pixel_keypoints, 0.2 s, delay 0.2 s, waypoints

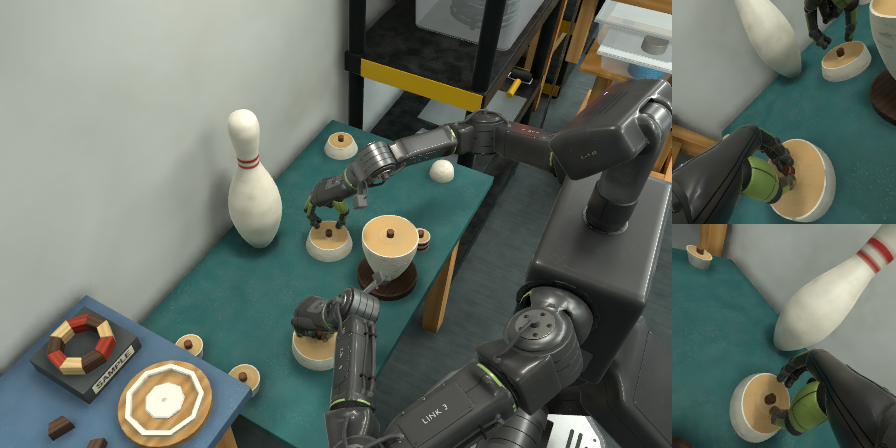R -18 -3 1432, 1 68 74, -98 -13 13, 34, tips 15 22 125, 24 72 125, 6 71 125, -10 40 66, -21 40 59. L -33 223 1262, 1 68 74, 77 46 -44, 8, tips 15 -34 124, 23 -58 125, 6 -57 125, -11 -42 56, -22 -42 51. Base. Camera 1128, -1 -68 -74

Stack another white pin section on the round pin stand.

R491446505t500499500m500500500r500500499l500500500 L481608500486664501479656498t501492497i499504499m499505498r500500500l501501500 B500500500
